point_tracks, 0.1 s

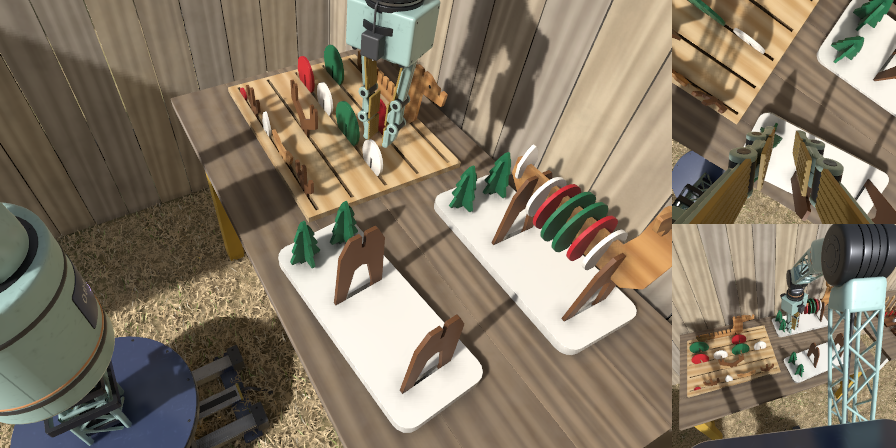R 83 -177 898, -1 66 75, 80 45 -38, 28. Base. Camera 875, 1 -65 -76
0: (385.7, 69.5, 0.808)
1: (369.0, 122.9, 0.907)
2: (390.5, 132.6, 0.889)
base: (0.000, 0.000, 0.000)

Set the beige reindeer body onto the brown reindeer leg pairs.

0: (390.7, 53.5, 0.844)
1: (373.3, 106.6, 0.942)
2: (395.7, 114.0, 0.928)
